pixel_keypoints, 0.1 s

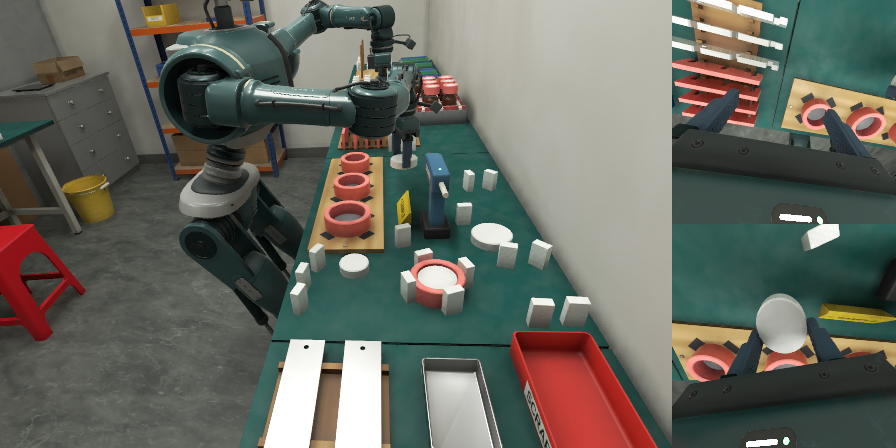R 175 -175 1046, 6 86 51, 24 49 -84, 58. L 148 -405 1214, 10 85 51, -10 52 -85, 110. Base. Camera 513, -8 -85 -52

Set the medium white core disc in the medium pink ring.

R549331497541393492550406499 L545242500 B500500500
